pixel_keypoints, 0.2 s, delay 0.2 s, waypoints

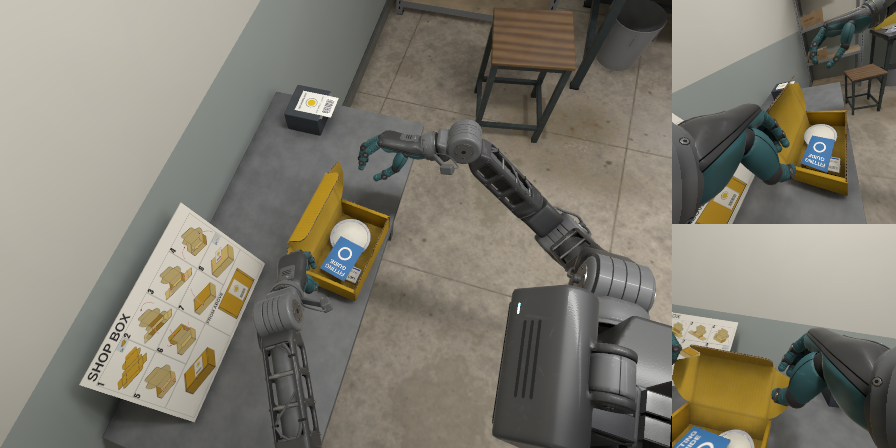R 82 -126 1103, -56 55 62, -77 -61 -15, 28, tips 15 25 124, 21 69 125, 4 69 125, -13 69 122. L -53 114 1051, 31 25 92, 23 92 -33, 28, tips 15 -26 124, 21 -68 125, 4 -69 125, -13 -69 121. Base. Camera 1973, -8 -44 -89

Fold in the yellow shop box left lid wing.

R565346526545416512527397518t500499500i500499500m500500500 L442562486472582489460550490t500501500i501501500m500500500r500500500 B500500500
